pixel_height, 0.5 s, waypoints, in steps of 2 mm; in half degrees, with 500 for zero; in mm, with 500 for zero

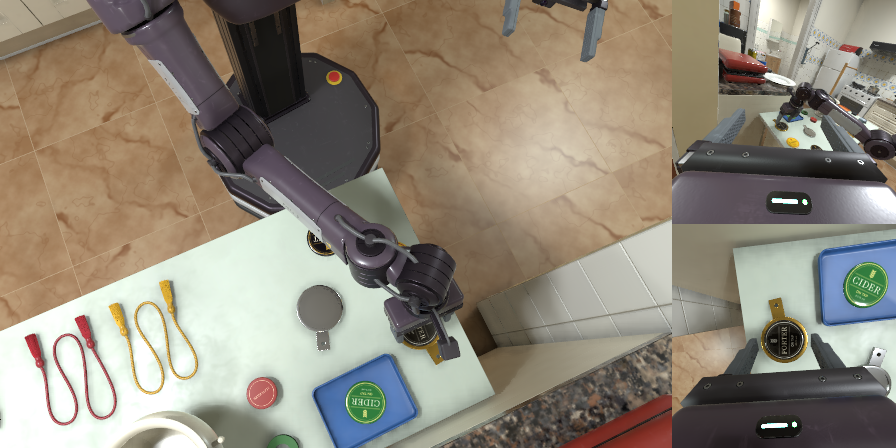R 139 904 60, 11 96 -25, -91 0 -41, 76. L 293 655 434, -23 7 -97, -96 -20 21, 110. Camera 1713, 0 97 25, 100 0 0

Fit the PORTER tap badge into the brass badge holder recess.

R413294431459500482511 L548037529500500500500
